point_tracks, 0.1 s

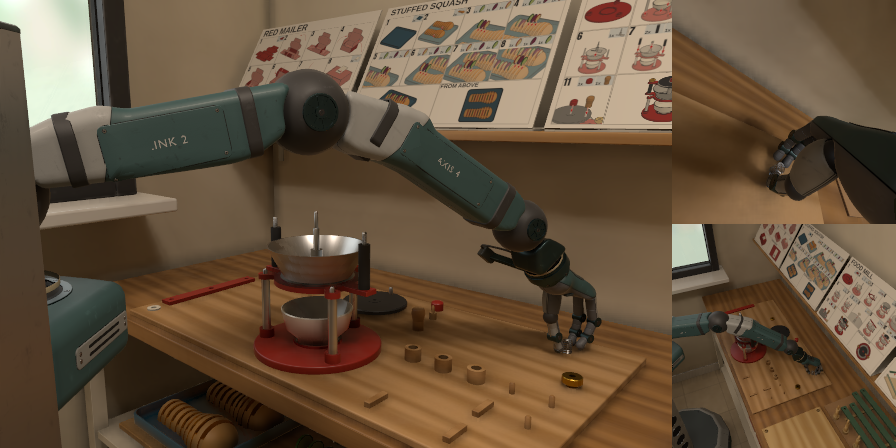R 371 188 910, 5 98 20, 92 -12 37, 20, tips 15 29 124, 24 63 125, 6 64 125. Base. Camera 382, 0 -98 -18
0: (569.4, 268.2, 0.886)
1: (557.4, 343.0, 0.902)
2: (576.7, 338.0, 0.917)
3: (0.015, 0.029, 0.124)
4: (0.024, 0.063, 0.125)
5: (0.006, 0.064, 0.125)
base: (0.000, 0.000, 0.000)

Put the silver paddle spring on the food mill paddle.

0: (569.5, 268.2, 0.886)
1: (559.1, 342.5, 0.904)
2: (575.0, 338.4, 0.916)
3: (0.015, 0.033, 0.124)
4: (0.024, 0.059, 0.125)
5: (0.006, 0.059, 0.125)
